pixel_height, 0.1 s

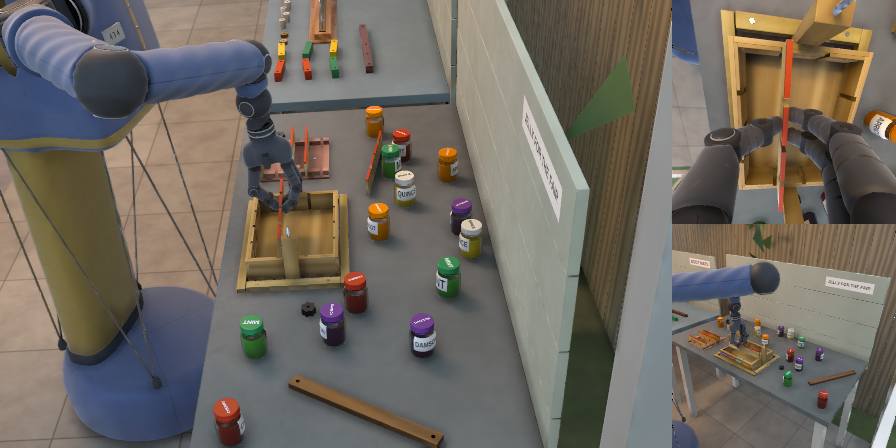R -199 1088 1645, 11 99 1, 99 -11 2, 0, tips 0 -12 175, 15 11 177, -15 11 177. Base. Camera 1185, -4 58 82, 100 6 0

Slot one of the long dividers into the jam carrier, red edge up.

R279202094500500500499t500516493i500488495m500487494 B500500500
